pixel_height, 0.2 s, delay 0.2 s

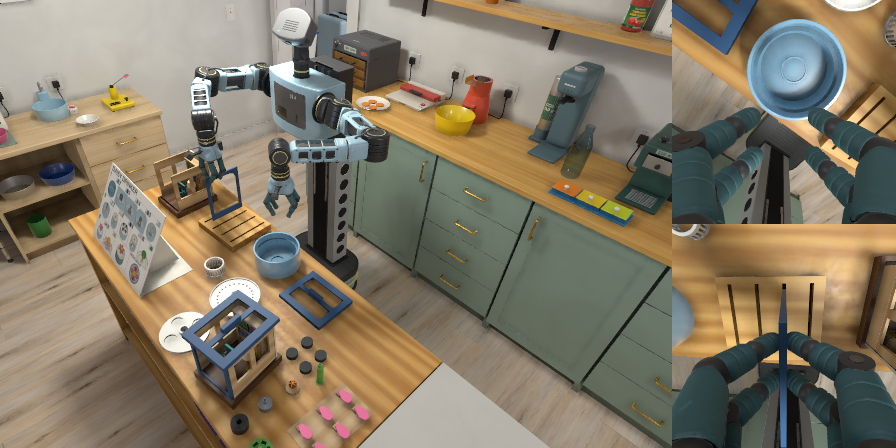R -412 855 1298, 2 100 -3, -74 4 68, 1, tips 18 -9 131, 19 8 131, -19 8 131, -19 -10 132. L -148 866 1127, 0 100 1, -99 -1 14, 36, tips 19 26 131, 19 -26 131, -19 -26 131, -19 26 131. Base. Camera 1100, 2 63 77, 100 -4 0

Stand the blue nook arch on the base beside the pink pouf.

R194161302503533499499t500510496i500489496m500489495r500511496 L297244162499442500500t500500500i500500500m500500500r500500500 B500500500
